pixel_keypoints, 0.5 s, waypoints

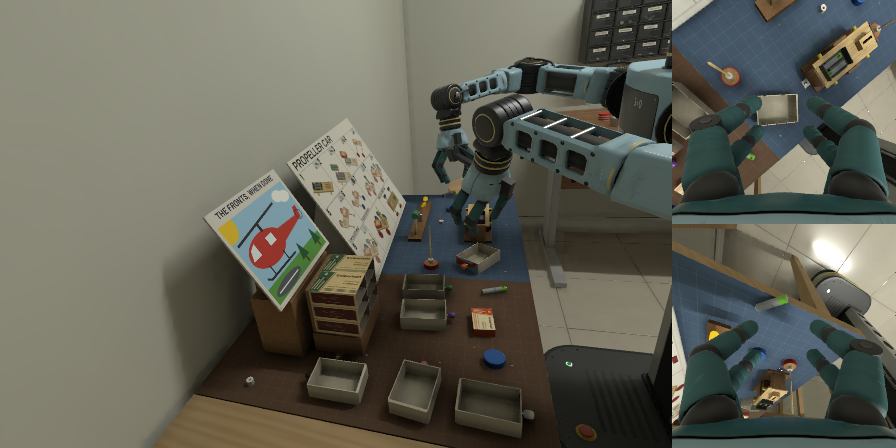R 348 -138 1118, 18 96 19, 98 -19 6, 52, tips 19 -34 131, 19 34 131, -19 34 131, -19 -34 131. L 278 -15 762, 10 65 75, 79 -51 34, 45, tips 19 31 131, 19 -30 131, -19 -30 131, -19 31 131. Base. Camera 450, -14 -90 -41

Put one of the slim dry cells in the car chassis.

R605377520606441502623432517t500500500i500500500m500500500r500501500 L651420500649475500628501500t500500500i500501500m500501500r500499500 B500500500
